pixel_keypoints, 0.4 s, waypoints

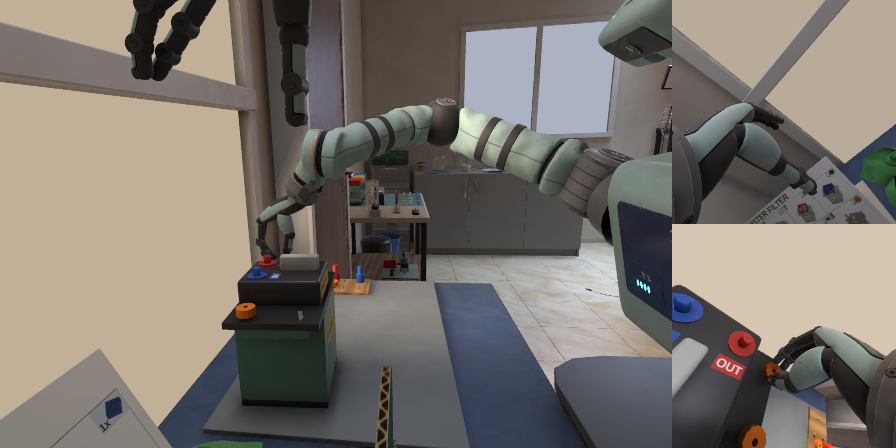R -104 56 731, 5 98 22, -93 -3 35, 14, tips 12 26 105, 20 52 105, 6 53 105. L -72 -88 262, -30 92 26, 94 33 -7, 81, tips 13 10 103, 18 -89 104, 3 -90 105. Base. Camera 413, -4 -98 -22

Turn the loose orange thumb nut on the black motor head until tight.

R437451506452548523431552489t500501500i500501501m500500500 L436079506460331504317260504 B500500500
